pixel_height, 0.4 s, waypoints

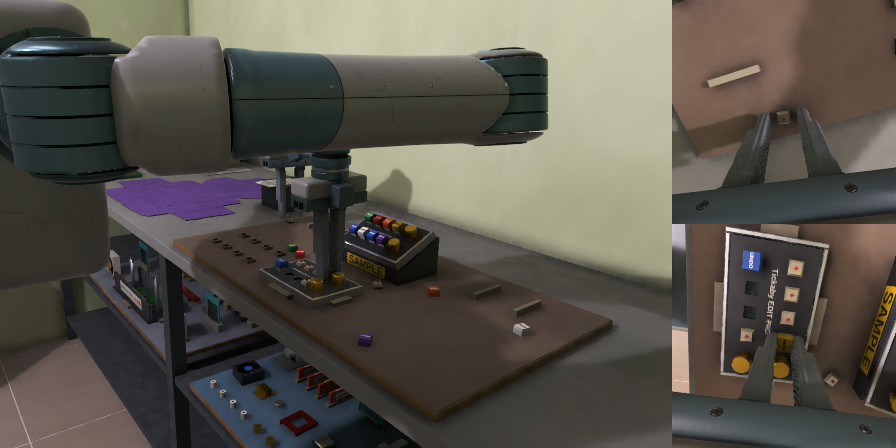R -4 345 907, 1 100 1, 79 -1 62, 18. L -105 354 1318, 0 100 0, -87 0 -49, 32. Base. Camera 397, 1 28 96, 100 -3 0

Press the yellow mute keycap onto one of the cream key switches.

R328269050500500500491 L289215034500500500490 B500500500
